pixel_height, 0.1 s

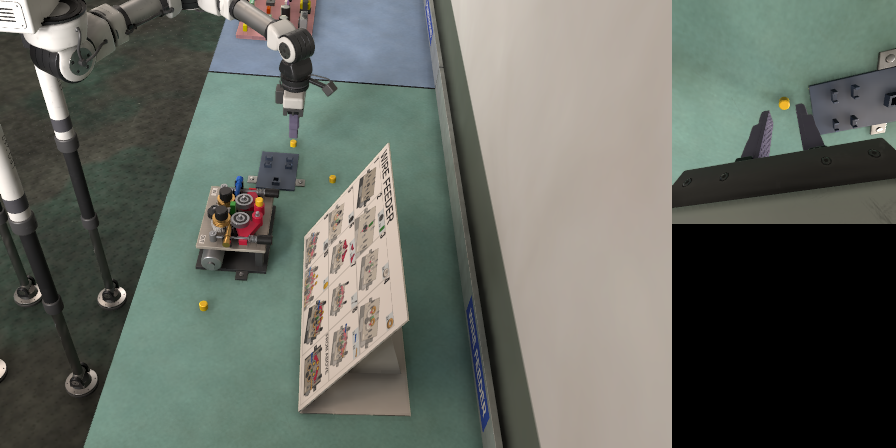R -40 963 1336, 0 100 0, -4 0 -100, 31. Base. Camera 1016, 5 69 72, 100 -7 0

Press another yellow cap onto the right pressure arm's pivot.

R293135031
